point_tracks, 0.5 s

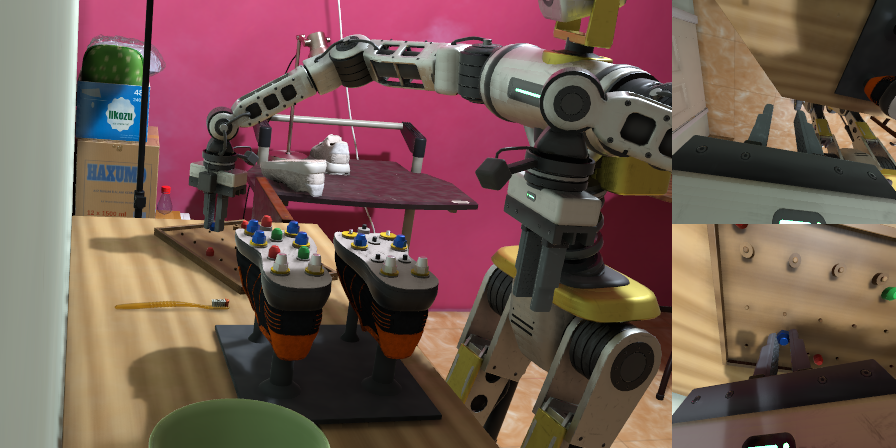R -249 0 1736, -12 95 28, 86 24 -44, 16. L 211 74 908, -12 95 29, -26 -31 92, 30. Base. Camera 1350, 12 -95 -28
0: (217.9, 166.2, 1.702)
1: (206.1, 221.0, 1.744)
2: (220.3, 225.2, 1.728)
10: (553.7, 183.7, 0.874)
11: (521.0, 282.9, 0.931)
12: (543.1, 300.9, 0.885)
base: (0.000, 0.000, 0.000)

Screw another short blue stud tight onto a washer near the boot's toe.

0: (238.9, 142.4, 1.609)
1: (225.8, 202.6, 1.640)
2: (241.9, 203.6, 1.645)
10: (553.9, 183.8, 0.874)
11: (521.2, 282.9, 0.931)
12: (543.2, 301.0, 0.885)
